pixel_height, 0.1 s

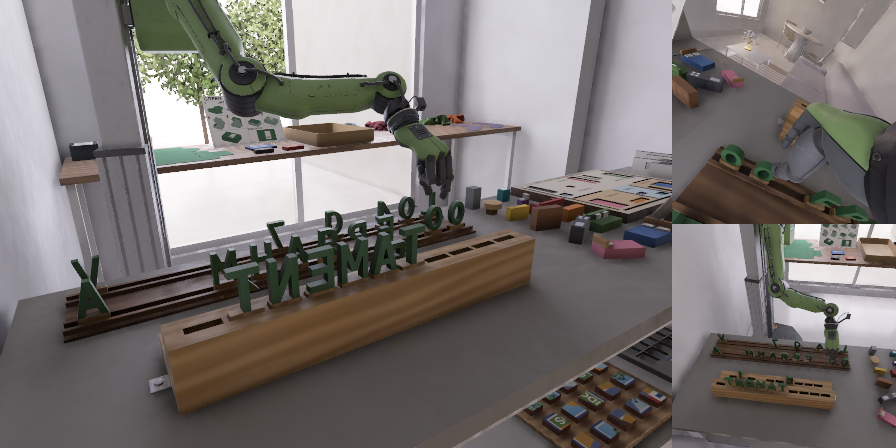R 194 213 818, 14 99 4, 48 -3 -88, 15, tips 15 26 124, 15 68 125, 6 44 74, -10 40 66. Base. Camera 321, -1 32 95, 100 3 0

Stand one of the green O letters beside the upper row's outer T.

R434198088504499498499t500500500i500500500m500500500r500500500 B500500500
